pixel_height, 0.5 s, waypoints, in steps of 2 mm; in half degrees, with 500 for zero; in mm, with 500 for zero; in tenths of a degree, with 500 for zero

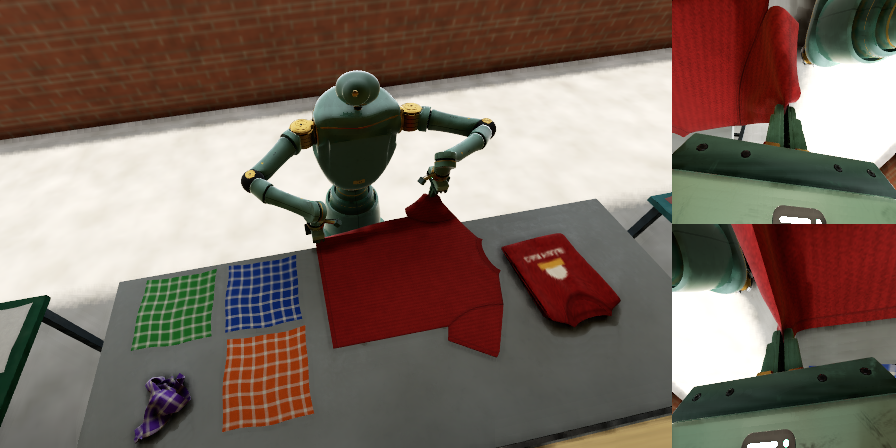R -122 1105 797, -4 99 12, 20 13 -97, 4. L 368 1034 973, -3 99 14, -20 -14 97, 4. Base. Camera 1955, -3 78 62, 100 4 0

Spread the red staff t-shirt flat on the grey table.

R317242430508500502498 L439199476508500501497 B500500500
